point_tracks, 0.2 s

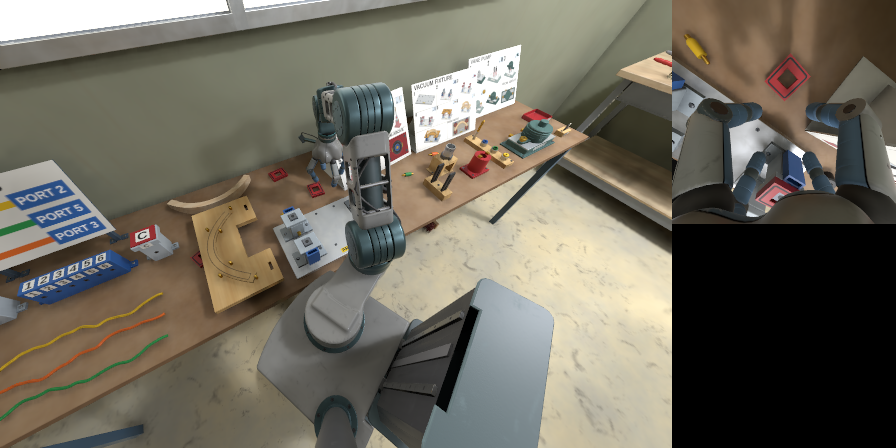R -29 -192 870, 0 58 82, 92 -33 23, 83, tips 0 -51 157, 51 0 157, 0 51 157, -51 0 157. Base. Head -55 55. Camera 1546, 0 -57 -82
0: (326.6, 147.2, 0.772)
1: (315.0, 177.3, 0.858)
2: (339.6, 169.9, 0.882)
3: (0.000, -0.051, 0.157)
4: (0.051, 0.000, 0.157)
5: (0.000, 0.051, 0.157)
6: (-0.051, 0.000, 0.157)
base: (0.000, 0.000, 0.000)
head: (-0.960, 0.963)

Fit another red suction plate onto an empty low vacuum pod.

0: (316.7, 150.8, 0.805)
1: (306.5, 179.2, 0.892)
2: (330.5, 172.1, 0.916)
3: (0.000, -0.052, 0.157)
5: (0.000, 0.052, 0.157)
